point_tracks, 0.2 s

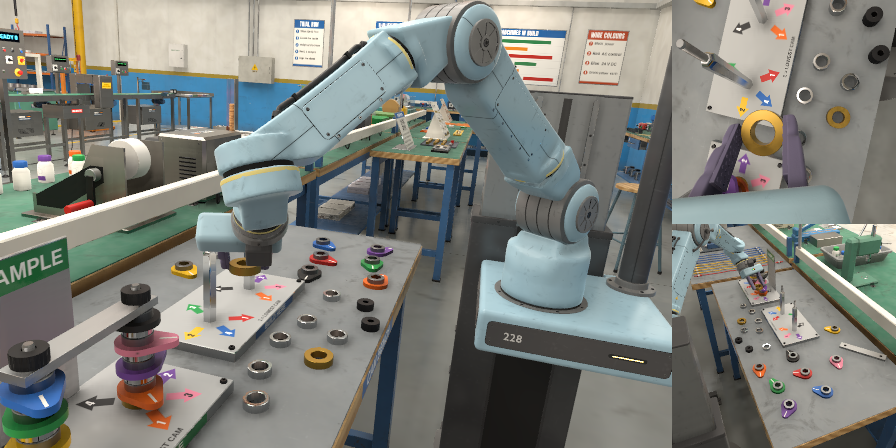R -105 51 704, -11 56 82, 99 3 12, 42. Camera 404, 6 -96 -27
0: (258.8, 209.5, 0.605)
1: (237.0, 259.2, 0.700)
2: (282.2, 260.1, 0.707)

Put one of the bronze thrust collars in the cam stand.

0: (240.3, 180.1, 0.641)
1: (222.2, 231.5, 0.734)
2: (258.4, 231.7, 0.744)
